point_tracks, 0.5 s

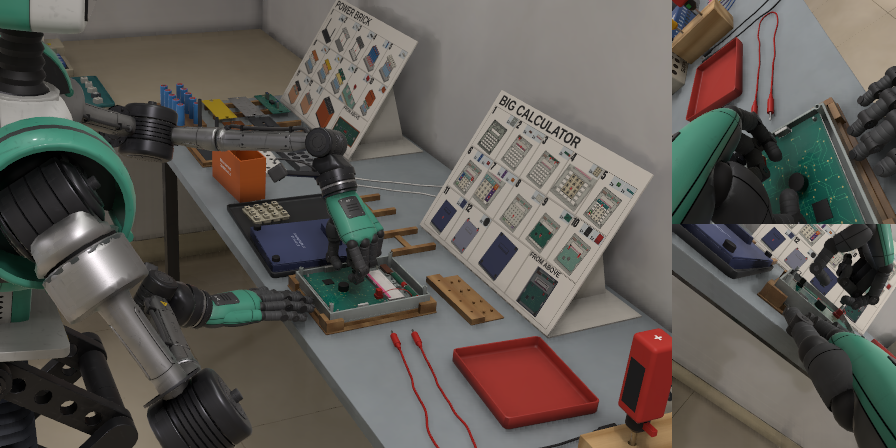R -130 189 1544, 30 74 61, 81 -53 24, 29, tips 55 104 74, 27 144 97, 4 153 102, -18 145 97, -40 123 85. L 16 88 1567, -5 89 44, -52 -40 75, 16, tips 17 -25 106, 17 -69 107, 6 -43 74, -10 -40 66, -22 -39 60. Base. Camera 1618, 5 -90 -44
0: (226.9, 288.3, 1.471)
1: (241.4, 348.6, 1.538)
2: (267.0, 331.5, 1.550)
3: (0.055, 0.104, 0.074)
4: (0.027, 0.144, 0.097)
5: (0.004, 0.153, 0.102)
6: (-0.018, 0.145, 0.097)
7: (-0.040, 0.123, 0.085)
10: (348.8, 210.5, 1.514)
11: (338.7, 271.5, 1.581)
12: (350.3, 281.3, 1.554)
13: (0.017, -0.025, 0.106)
14: (0.017, -0.069, 0.107)
15: (0.006, -0.043, 0.074)
16: (-0.010, -0.040, 0.066)
17: (-0.022, -0.039, 0.060)
base: (0.000, 0.000, 0.000)

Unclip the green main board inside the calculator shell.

0: (241.8, 287.2, 1.480)
1: (249.8, 350.0, 1.543)
2: (276.6, 334.1, 1.558)
4: (0.027, 0.143, 0.097)
5: (0.007, 0.158, 0.097)
10: (347.8, 224.1, 1.525)
11: (337.8, 284.2, 1.592)
12: (349.3, 294.1, 1.564)
16: (-0.010, -0.041, 0.067)
17: (-0.021, -0.039, 0.060)
